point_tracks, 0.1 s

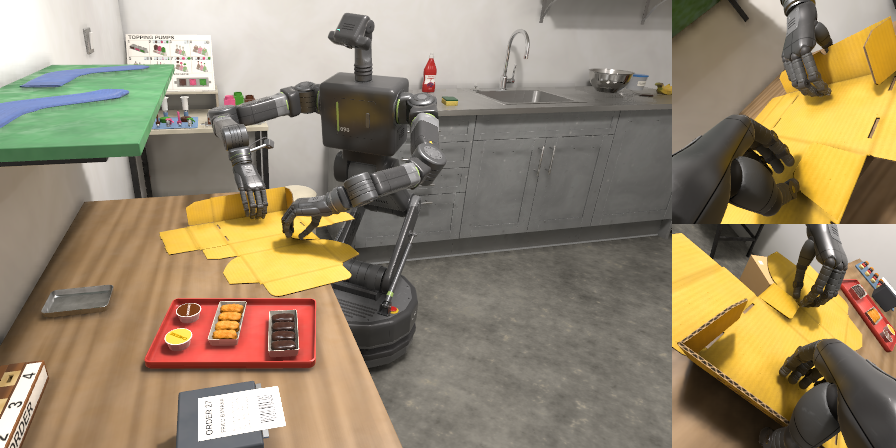R -237 -42 1440, -4 90 43, 53 38 -76, 60, tips 15 6 124, 21 83 125, 4 81 125, -12 82 122, -27 84 109. L -104 23 1300, -38 81 45, 90 43 0, 14, tips 15 -33 124, 21 -62 126, 4 -62 125, -12 -62 122, -28 -65 110. Base. Camera 595, 2 -91 -42
0: (253.7, 170.5, 1.389)
1: (249.7, 204.2, 1.471)
2: (260.6, 214.0, 1.410)
3: (0.015, 0.006, 0.124)
4: (0.021, 0.083, 0.125)
5: (0.004, 0.081, 0.125)
6: (-0.012, 0.082, 0.122)
7: (-0.027, 0.084, 0.109)
10: (312.1, 194.1, 1.245)
11: (301.7, 234.2, 1.300)
12: (290.2, 228.8, 1.300)
13: (0.015, -0.033, 0.124)
14: (0.021, -0.062, 0.126)
15: (0.004, -0.062, 0.125)
16: (-0.012, -0.062, 0.122)
17: (-0.028, -0.065, 0.110)
base: (0.000, 0.000, 0.000)

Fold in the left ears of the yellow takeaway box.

0: (262.6, 168.8, 1.405)
1: (260.4, 203.8, 1.482)
2: (269.7, 211.9, 1.418)
3: (0.015, 0.008, 0.124)
4: (0.021, 0.081, 0.125)
5: (0.004, 0.082, 0.125)
10: (309.9, 196.9, 1.248)
11: (301.0, 236.9, 1.304)
12: (288.5, 230.6, 1.307)
13: (0.015, -0.029, 0.125)
17: (-0.028, -0.064, 0.110)
